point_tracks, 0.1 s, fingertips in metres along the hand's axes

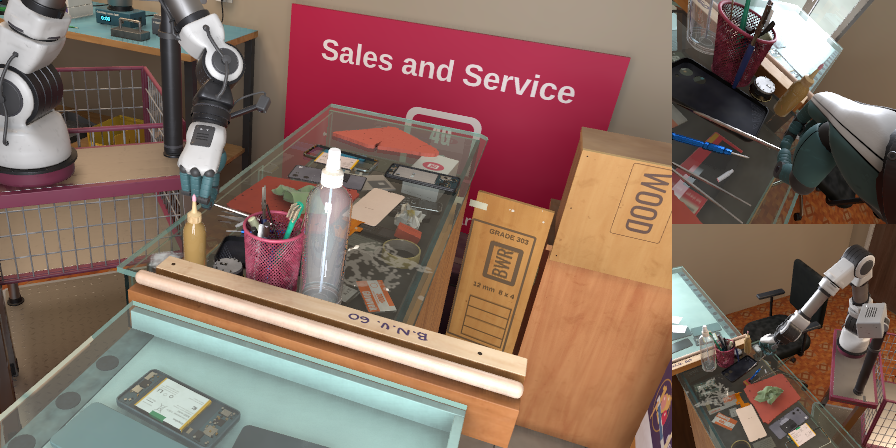R -217 -30 1040, -10 88 47, -13 46 -88, 0, tips 18 38 106, 20 51 108, 7 44 64, -10 42 58. Camera 1441, 10 -87 -48
0: (207.2, 139.3, 0.983)
1: (209.2, 203.1, 1.049)
2: (205.6, 208.2, 1.032)
3 thumb: (0.018, 0.038, 0.106)
4 index: (0.020, 0.051, 0.108)
5 middle: (0.007, 0.044, 0.064)
6 ring: (-0.010, 0.042, 0.058)

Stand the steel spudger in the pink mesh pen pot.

0: (207.4, 136.0, 0.981)
1: (209.3, 200.2, 1.047)
2: (205.7, 205.3, 1.029)
3 thumb: (0.018, 0.041, 0.104)
4 index: (0.020, 0.047, 0.105)
